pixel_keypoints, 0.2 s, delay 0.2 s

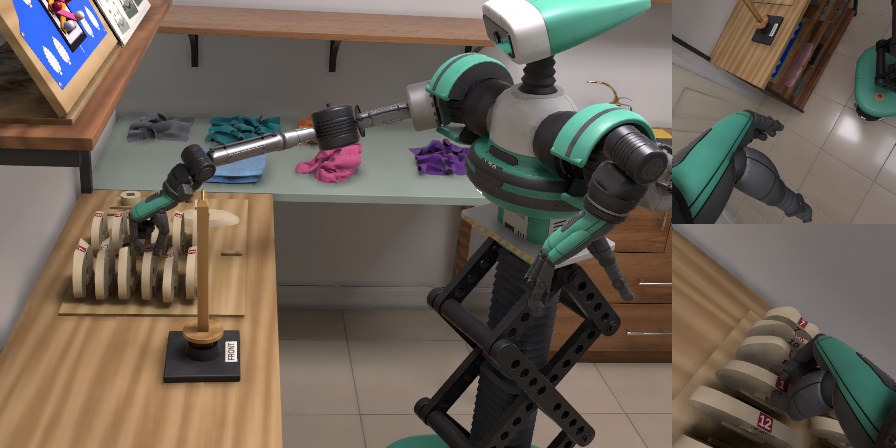R -399 55 1785, -6 91 40, -99 -2 -10, 4, tips 15 33 124, 16 60 125, 6 44 73, -10 40 64, -21 39 58. L 341 101 1160, 27 92 27, 88 -13 -45, 96, tips 15 12 123, 21 -106 124, 4 -106 125, -13 -107 122, -28 -104 102. Base. Camera 910, 6 -91 -41

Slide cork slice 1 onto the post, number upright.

R311424488317503488308503488t502515496i502487495m500500496r500500495l500500497 L726488500 B500500500
